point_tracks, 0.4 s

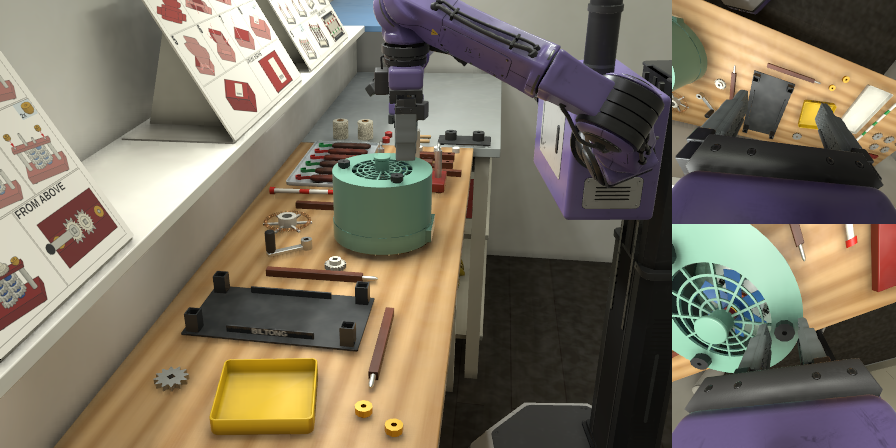R 156 -163 1614, 3 91 41, 43 -38 82, 39. L 107 -129 1131, 3 91 41, -6 41 -91, 94. Base. Camera 704, -3 -91 -41
0: (405.6, 97.2, 1.565)
1: (400.5, 154.1, 1.590)
2: (409.6, 146.2, 1.638)
10: (404.3, 63.7, 1.081)
11: (404.7, 152.5, 1.079)
12: (403.0, 129.8, 1.183)
base: (0.000, 0.000, 0.000)

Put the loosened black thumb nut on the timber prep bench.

0: (405.4, 97.4, 1.565)
1: (401.6, 151.2, 1.609)
2: (408.3, 149.2, 1.620)
